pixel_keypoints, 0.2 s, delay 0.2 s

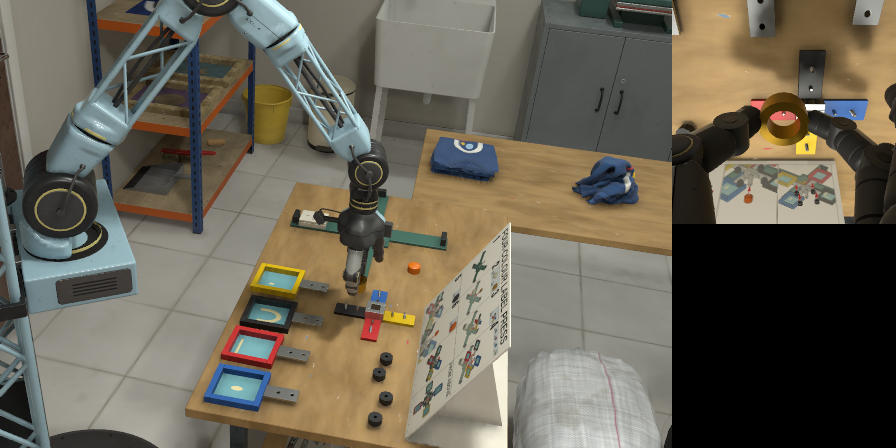R 44 118 1727, -7 86 51, 24 -48 84, 36, tips 0 -31 175, 30 96 176, 0 28 177, -30 104 173. Base. Camera 1117, 7 -85 -52

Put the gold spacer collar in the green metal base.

R530459553523534555527521547t500531488i500500500m500455478r500503497 B500500500
